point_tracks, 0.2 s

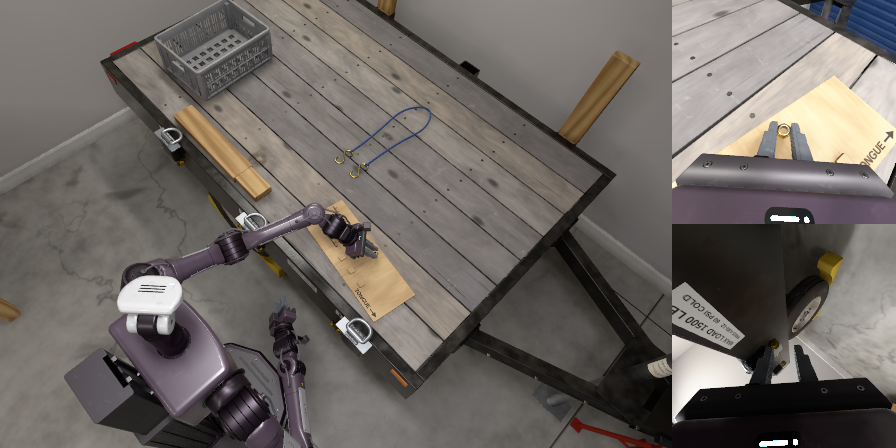R -202 284 1649, -18 -57 80, -52 75 42, 28. L 133 99 1604, 67 44 60, -13 86 -49, 18. Base. Camera 2246, 4 -48 -88
0: (282.3, 326.4, 1.553)
1: (282.4, 296.9, 1.639)
2: (276.2, 306.0, 1.659)
10: (350.7, 236.9, 1.532)
11: (372.4, 256.1, 1.594)
12: (373.4, 246.5, 1.613)
base: (0.000, 0.000, 0.000)

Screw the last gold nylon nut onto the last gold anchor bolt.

0: (282.3, 326.2, 1.557)
1: (282.1, 296.3, 1.641)
2: (276.1, 305.3, 1.662)
10: (349.0, 237.6, 1.530)
11: (371.5, 254.1, 1.596)
12: (372.0, 249.0, 1.606)
